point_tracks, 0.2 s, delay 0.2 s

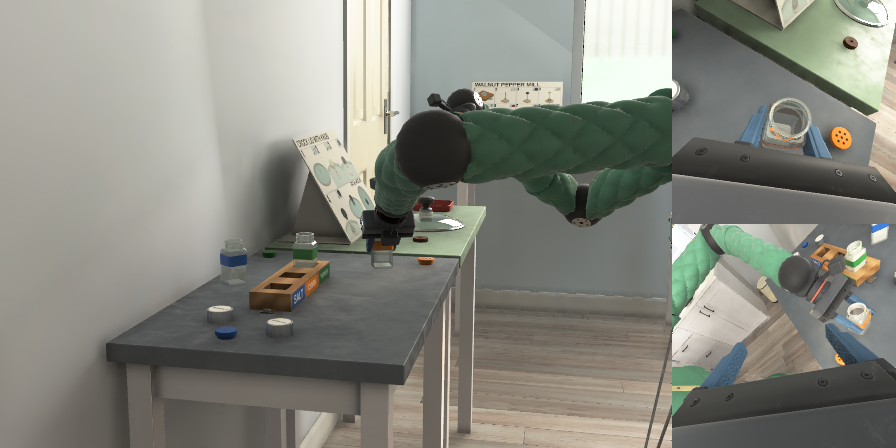R 253 -152 1940, -26 62 -74, -79 31 54, 110. L 102 48 1958, -10 50 86, 99 -3 13, 43. Camera 1188, -1 -99 -17
0: (457.3, 125.7, 2.028)
1: (474.2, 144.4, 1.905)
2: (424.2, 164.8, 1.975)
10: (388.2, 217.3, 1.854)
11: (394.1, 243.7, 1.962)
12: (366.3, 244.6, 1.954)

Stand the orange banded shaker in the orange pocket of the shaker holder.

0: (457.0, 125.9, 2.028)
1: (473.9, 144.6, 1.905)
2: (423.9, 164.9, 1.975)
10: (385.5, 196.8, 1.838)
11: (389.0, 224.8, 1.945)
12: (365.5, 225.4, 1.938)
